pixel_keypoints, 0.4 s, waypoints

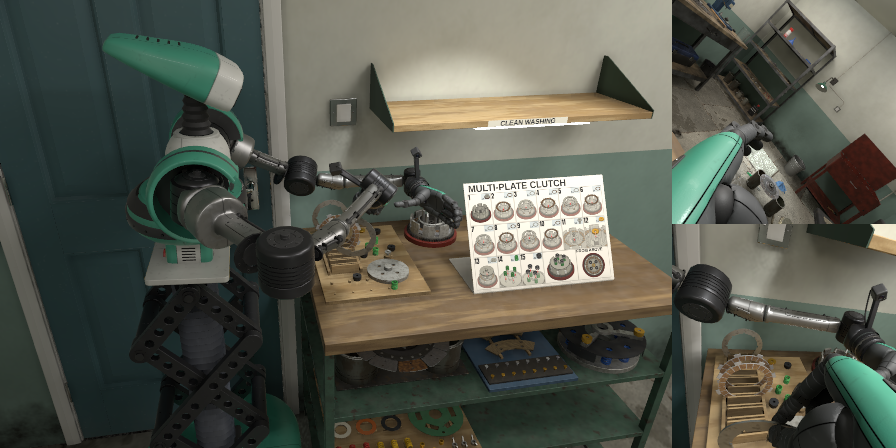R 44 -16 1300, -35 66 66, 33 -58 75, 0, tips 15 41 124, 16 53 126, 6 45 62, -10 43 56, -22 42 51. L 228 -31 1328, -45 45 -77, -89 -19 41, 96, tips 15 33 109, 21 -127 111, 4 -127 112, -12 -127 108, -29 -121 89. Base. Camera 801, 0 -90 -44

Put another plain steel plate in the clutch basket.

R578421485558475490561469489t503512496i502489496m500499500r500499500l500500500 L601451499566473500610486500i500501499m500500500l499498497 B500500500
